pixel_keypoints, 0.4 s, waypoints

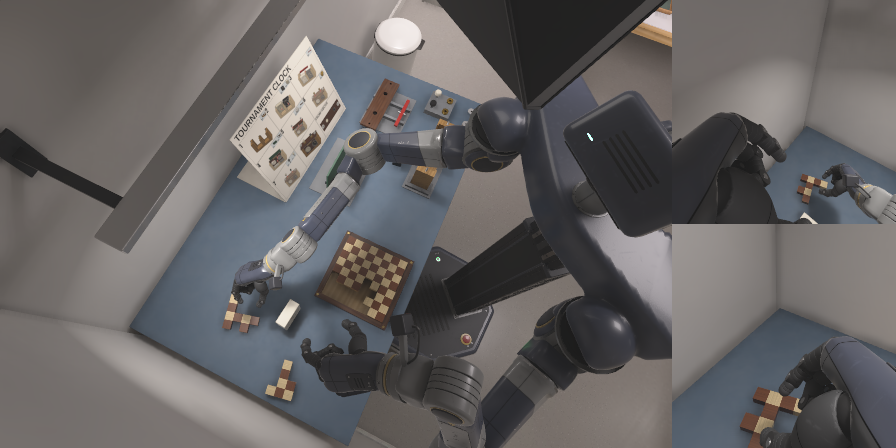R -226 203 1045, -12 81 58, -98 -18 4, 20, tips 15 22 124, 15 71 125, 6 43 74, -10 40 66, -21 39 60. L -15 190 683, -30 -28 91, 90 -40 17, 39, tips 15 -10 124, 16 -83 125, 6 -44 74, -10 -40 66, -22 -40 59. Base. Camera 1208, 2 -34 -94

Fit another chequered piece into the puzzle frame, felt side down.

R420576593428625587412620587t500500500i499500500m500500500r500500500l500500500 L510727653505659629475680630t500500500i500500500m500500500r500500500l501500500 B500500500
